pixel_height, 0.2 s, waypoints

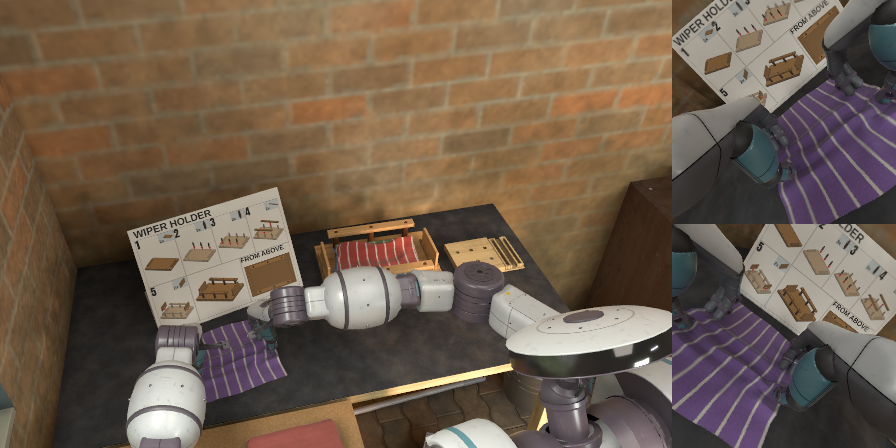R -195 1233 1025, 0 100 0, -53 0 85, 32, tips 21 32 153, 30 84 154, 6 84 155. L -361 1233 951, -1 100 1, 27 1 -96, 32, tips 21 -32 153, 30 -84 154, 6 -84 154. Base. Camera 1261, -1 63 77, 100 1 0

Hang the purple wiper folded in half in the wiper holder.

R265340026500500500501t500500500i500500500m500500500 L196363026500500500501t500500500i500500500m500500500
